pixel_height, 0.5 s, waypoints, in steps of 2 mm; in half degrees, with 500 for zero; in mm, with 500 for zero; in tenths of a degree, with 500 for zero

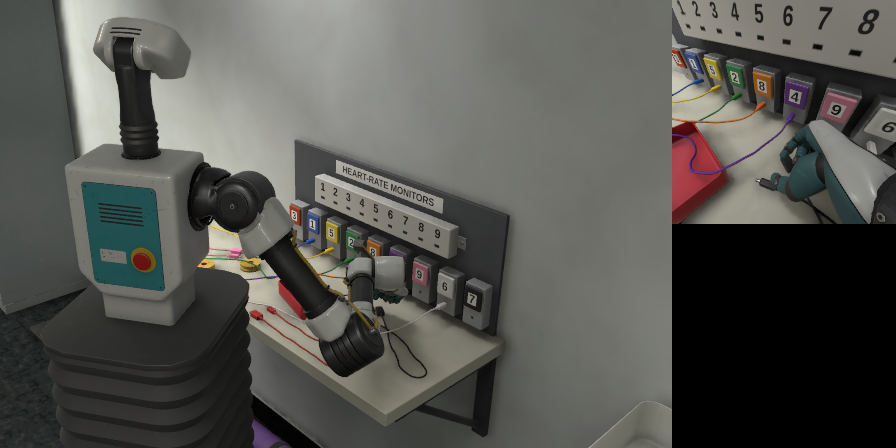R 101 915 1597, -42 85 33, 61 0 79, 13, tips 15 27 124, 15 66 125, 6 43 74, -10 40 66, -21 39 60. Base. Camera 1829, 0 41 91, 100 -1 0

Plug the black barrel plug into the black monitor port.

R363313438500500500499t500501500i500500500m500500500r500500500l500500500 B500500500
